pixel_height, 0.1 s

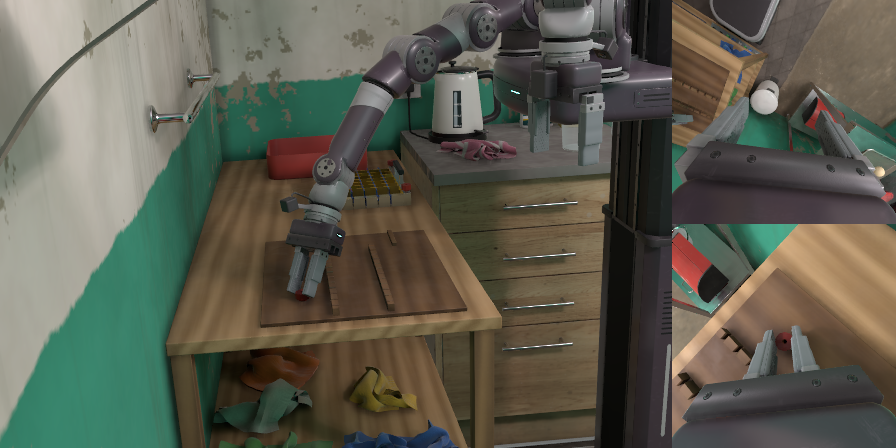R -94 540 1333, -31 82 -48, -83 1 55, 24. L 306 254 1093, 1 100 0, 41 0 -91, 94. Base. Camera 571, -2 30 95, 100 6 0

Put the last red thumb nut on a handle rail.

R300287032499500500492 L562148317 B500500500
